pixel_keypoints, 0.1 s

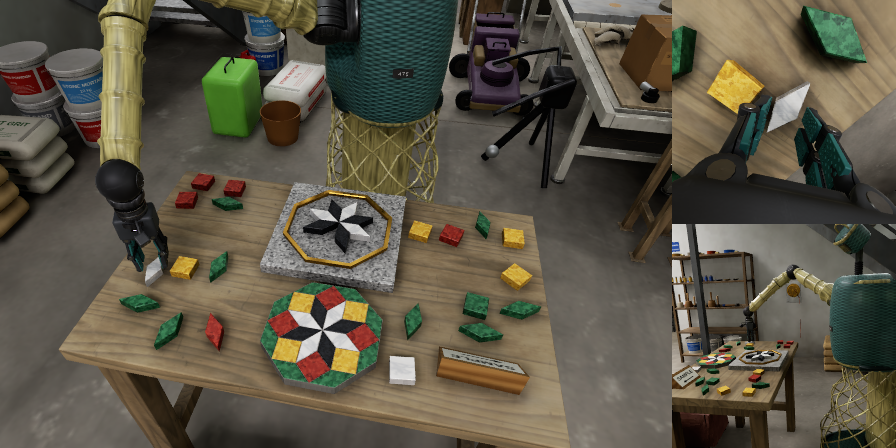R -435 78 1082, -1 72 70, -98 14 -15, 43. Base. Camera 852, 1 -72 -69

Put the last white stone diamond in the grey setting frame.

R303497507331549507303555507 B500500500
